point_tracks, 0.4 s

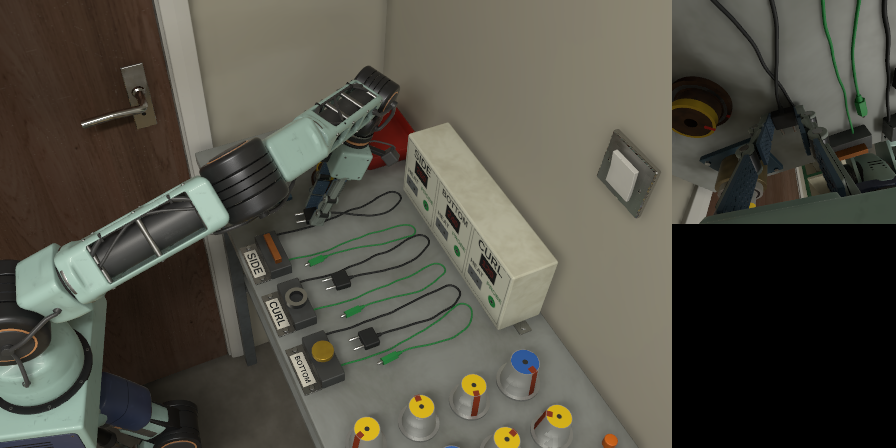R -36 -31 1414, -35 67 66, 23 74 -63, 32. Camera 1083, 0 -65 -76
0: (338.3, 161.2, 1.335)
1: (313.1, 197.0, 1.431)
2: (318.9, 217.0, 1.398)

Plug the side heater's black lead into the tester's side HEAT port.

0: (339.4, 156.9, 1.328)
1: (315.7, 199.0, 1.414)
2: (318.0, 207.2, 1.401)
